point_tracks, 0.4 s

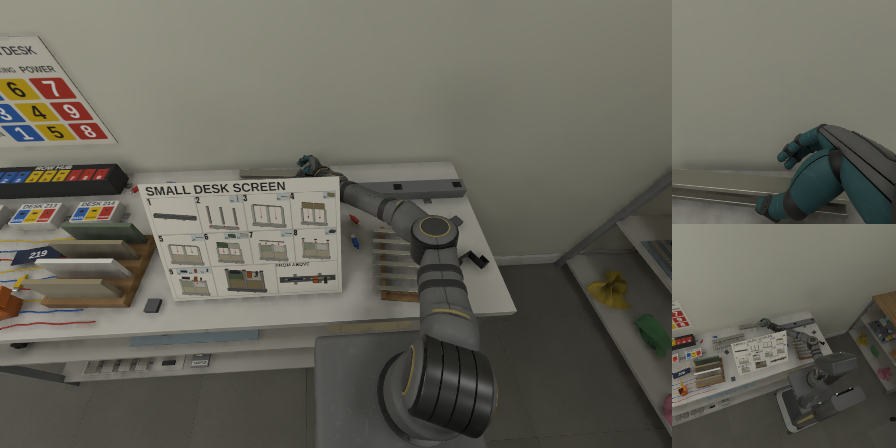R -124 -177 935, -73 13 67, 23 -88 42, 43, tips 12 11 105, 17 67 106, 4 67 105. Base. Camera 694, 0 -59 -81
0: (322.9, 158.9, 0.855)
1: (294.5, 177.0, 0.922)
2: (299.9, 161.5, 0.948)
3: (0.012, 0.011, 0.105)
4: (0.017, 0.067, 0.106)
5: (0.004, 0.067, 0.105)
base: (0.000, 0.000, 0.000)

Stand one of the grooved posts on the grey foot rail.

0: (320.5, 160.3, 0.862)
1: (292.3, 178.0, 0.929)
2: (297.8, 162.7, 0.955)
5: (0.004, 0.067, 0.106)
